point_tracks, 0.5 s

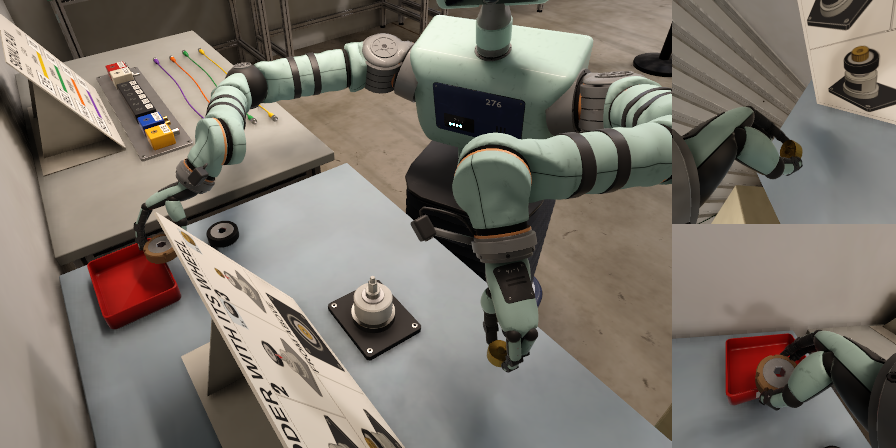R -293 36 822, -4 99 15, -98 -7 18, 53, tips 13 8 105, 17 73 105, 3 74 105. L 188 146 559, 6 76 65, -23 -62 75, 13, tips 13 -21 104, 12 -56 106, 6 -37 53. Base. Camera 619, -6 -75 -65
0: (160.7, 172.6, 0.804)
1: (181.3, 245.8, 0.815)
2: (141.7, 242.4, 0.828)
3: (0.013, 0.008, 0.105)
4: (0.017, 0.073, 0.105)
5: (0.003, 0.074, 0.105)
10: (518.0, 278.5, 0.481)
11: (492.1, 338.5, 0.571)
12: (506.1, 362.1, 0.546)
13: (0.013, -0.021, 0.104)
14: (0.012, -0.056, 0.106)
15: (0.006, -0.037, 0.053)
base: (0.000, 0.000, 0.000)

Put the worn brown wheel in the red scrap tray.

0: (126.9, 186.3, 0.796)
1: (139.2, 260.4, 0.808)
2: (109.8, 254.8, 0.823)
3: (0.014, 0.028, 0.102)
4: (0.017, 0.059, 0.104)
5: (0.003, 0.065, 0.104)
10: (518.3, 278.3, 0.480)
11: (494.9, 342.7, 0.566)
12: (503.4, 357.0, 0.551)
13: (0.013, -0.036, 0.100)
14: (0.014, -0.042, 0.102)
15: (0.006, -0.038, 0.053)
